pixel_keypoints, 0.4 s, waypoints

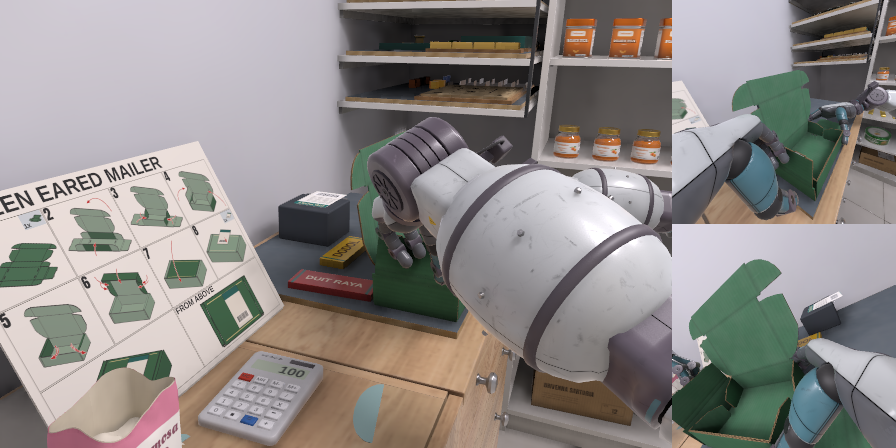R 209 54 1044, -37 68 -64, -91 -13 40, 119, tips 17 -17 149, 31 137 149, 9 133 152. L 127 52 793, 35 74 57, 46 39 -80, 45, tips 21 -25 153, 30 -90 155, 6 -91 154. Base. Camera 422, 1 -95 -31

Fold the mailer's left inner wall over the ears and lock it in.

R625479500646551502576535499t497520503i499478507m500493501 L577445546596566541580525545t500500500i500498500m500500500 B500500500
